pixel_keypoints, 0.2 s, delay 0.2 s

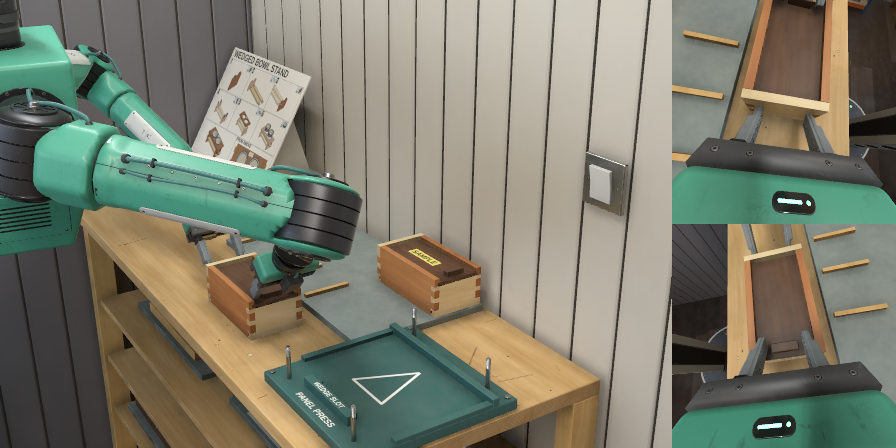R -123 119 1755, -32 47 82, 86 -21 46, 51. L -224 86 1924, 35 90 -25, -86 21 -46, 60. Base. Camera 861, -2 -92 -38

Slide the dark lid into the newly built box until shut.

R453542495418592496452579496 L372482500373567500408554500 B500500500
